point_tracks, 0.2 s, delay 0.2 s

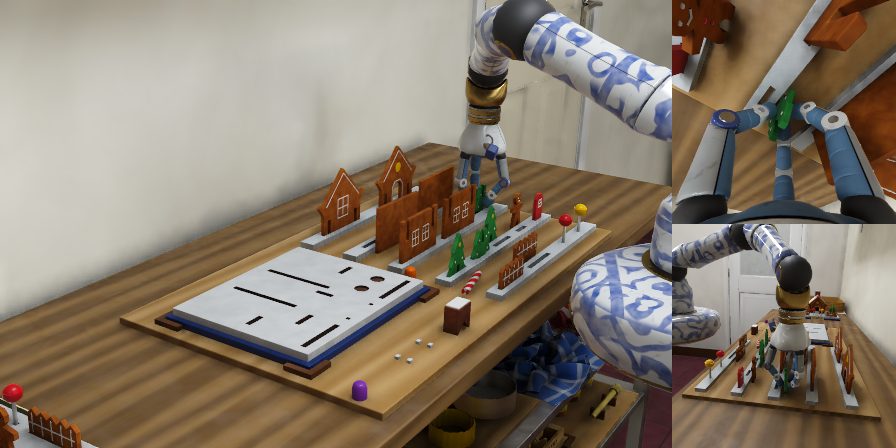R 268 -48 1827, -3 94 33, -89 -17 42, 15, tips 0 -18 147, 12 7 147, -12 7 147. Camera 1397, 1 -94 -34
0: (481.4, 135.8, 1.787)
1: (485.3, 199.0, 1.820)
2: (467.9, 196.0, 1.835)
3: (0.000, -0.018, 0.147)
4: (0.012, 0.007, 0.147)
5: (-0.012, 0.007, 0.147)

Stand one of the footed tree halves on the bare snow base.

0: (481.7, 132.1, 1.783)
1: (481.8, 194.8, 1.819)
2: (471.8, 193.1, 1.828)
3: (0.000, -0.010, 0.144)
4: (0.003, 0.001, 0.143)
5: (-0.003, 0.001, 0.143)
